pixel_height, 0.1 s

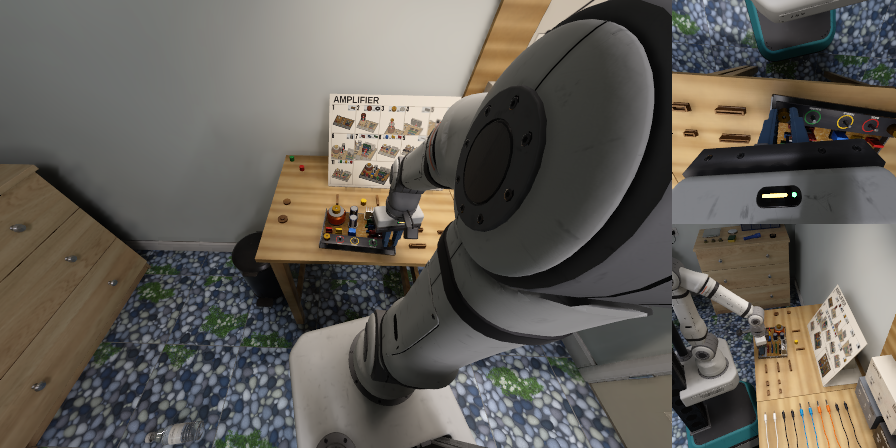R 149 506 361, 0 100 -1, -99 0 -12, 16. Base. Head -14 50. Camera 552, 0 77 64, 100 0 0

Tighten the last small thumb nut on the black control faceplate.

R389240046501501500495 B500500500
